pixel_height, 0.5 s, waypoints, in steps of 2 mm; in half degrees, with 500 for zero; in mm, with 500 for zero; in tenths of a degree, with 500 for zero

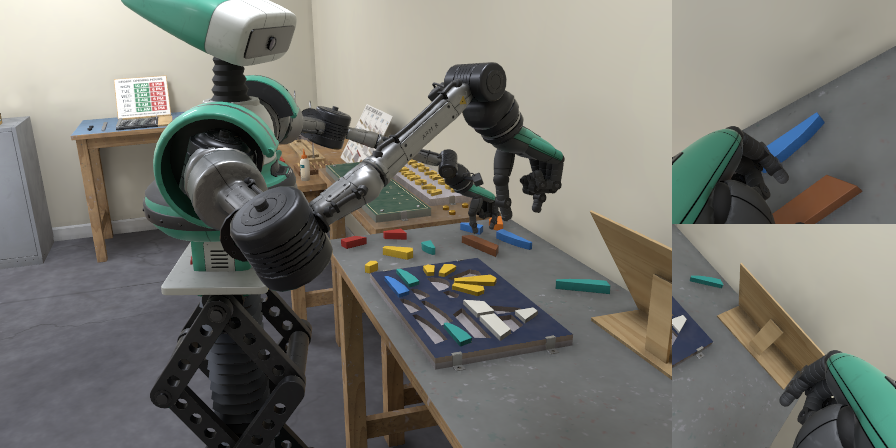R 262 302 935, 1 100 0, 88 -1 48, 27, tips 15 18 125, 15 76 126, 7 44 74, -10 40 66, -21 39 60. L 380 611 1729, 3 100 0, -89 2 -45, 25, tips 15 -20 125, 15 -74 126, 7 -44 74, -10 -40 66, -21 -39 59. Base. Camera 1522, -2 32 95, 100 5 0

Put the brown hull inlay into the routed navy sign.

R521206610500501500501t500500500m500500500r500501499l500500500 L482230447501498500499t500499500i499500500m500501499r500500500l500500500 B500500500
